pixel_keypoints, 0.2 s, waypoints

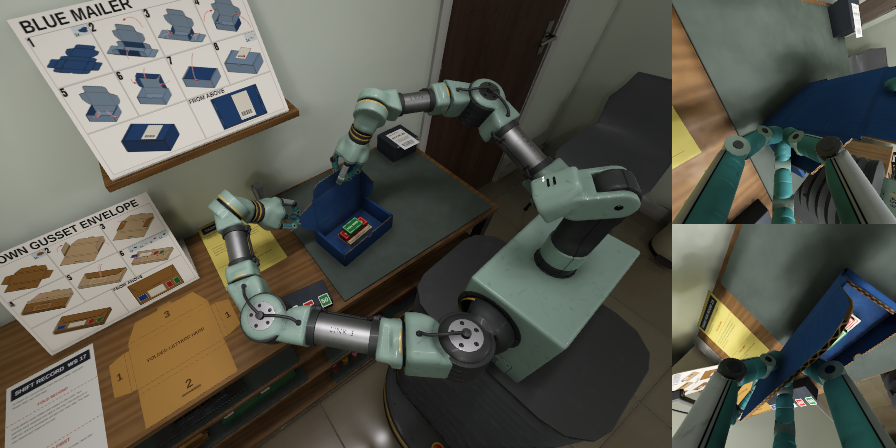R 11 -133 941, -32 60 73, 67 69 -27, 0, tips 0 -9 146, 4 5 145, -5 4 145. L -116 -22 954, 58 5 81, 42 -88 -24, 0, tips 0 6 147, 7 -5 147, -6 -5 147. Base. Camera 862, -6 -63 -77

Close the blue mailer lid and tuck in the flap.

R518384504496421509510442498t500531477i468479466m533480466 L450501462475491478472505478t500496498i495503497m504504497 B500501500
